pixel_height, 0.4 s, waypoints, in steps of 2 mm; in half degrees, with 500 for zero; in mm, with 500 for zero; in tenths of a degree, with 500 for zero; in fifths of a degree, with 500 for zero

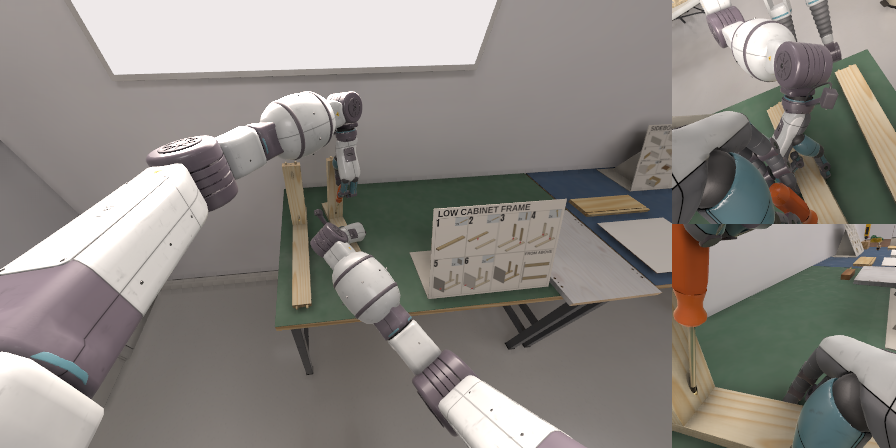R 38 718 626, -19 84 51, 94 1 34, 34, tips 21 20 153, 22 94 155, 9 55 79. L 19 511 675, -11 94 31, -37 -33 87, 26, tips 21 -35 153, 34 -81 155, 9 -81 155. Base. Head 2 46. Camera 1538, 0 72 70, 100 0 0

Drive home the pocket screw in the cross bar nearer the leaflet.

R345236410500499499484t501529494i504471493m501498501 L340186513500500499477t500496499i499506499m500505499 B500500500
